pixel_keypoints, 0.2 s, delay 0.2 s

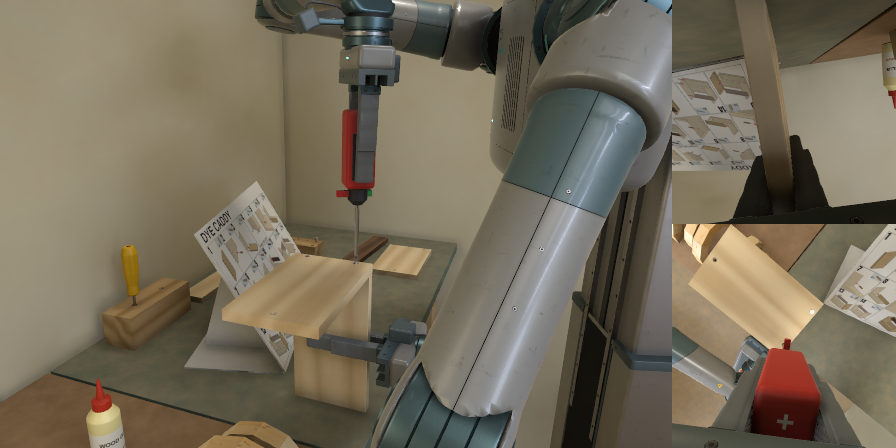R 34 -76 721, -3 96 28, -18 -28 94, 42. L -30 182 823, -93 -10 34, -36 27 -89, 15. Base. Camera 538, 0 -95 -30

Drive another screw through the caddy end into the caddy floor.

R526307507527441516519429502 L552684500479669507483661491 B500500500
